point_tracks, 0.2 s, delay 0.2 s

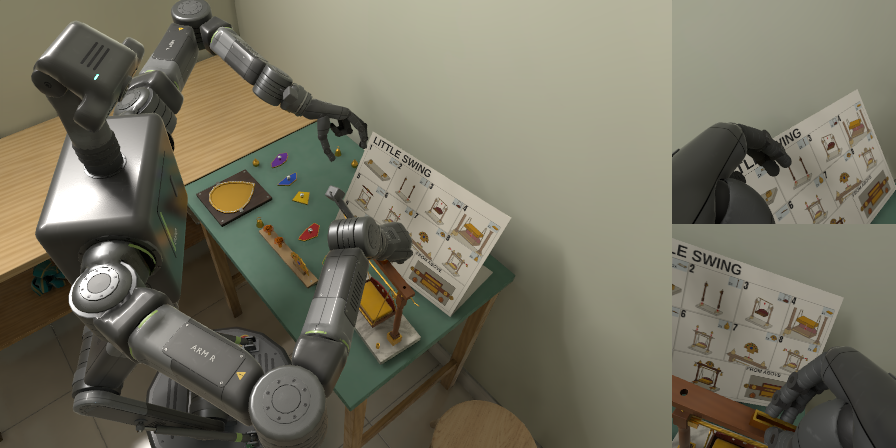R 94 58 1030, -11 44 89, 88 -37 29, 5, tips 15 35 124, 24 54 126, 6 56 125, -10 43 56, -22 42 51. L 26 -175 1152, 35 87 35, -91 40 -8, 63, tips 15 -7 125, 23 -86 126, 7 -85 125, -10 -40 66, -21 -39 60. Base. Camera 1110, 0 -63 -77
0: (392.1, 225.9, 0.923)
1: (374.7, 252.9, 1.026)
2: (384.9, 248.3, 1.034)
3: (0.015, 0.035, 0.124)
4: (0.024, 0.054, 0.126)
5: (0.006, 0.056, 0.125)
6: (-0.010, 0.043, 0.056)
7: (-0.022, 0.042, 0.051)
10: (327.9, 99.1, 1.110)
11: (329.8, 155.0, 1.149)
12: (362.2, 141.4, 1.155)
13: (0.015, -0.007, 0.125)
14: (0.023, -0.086, 0.126)
15: (0.007, -0.085, 0.125)
16: (-0.010, -0.040, 0.066)
17: (-0.021, -0.039, 0.060)
base: (0.000, 0.000, 0.000)

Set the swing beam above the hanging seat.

0: (390.9, 228.7, 0.932)
1: (375.1, 255.2, 1.036)
2: (383.2, 251.5, 1.041)
3: (0.019, 0.048, 0.120)
4: (0.022, 0.045, 0.123)
5: (0.006, 0.051, 0.122)
10: (328.0, 99.1, 1.111)
11: (329.8, 155.0, 1.149)
12: (362.3, 141.4, 1.155)
13: (0.015, -0.008, 0.125)
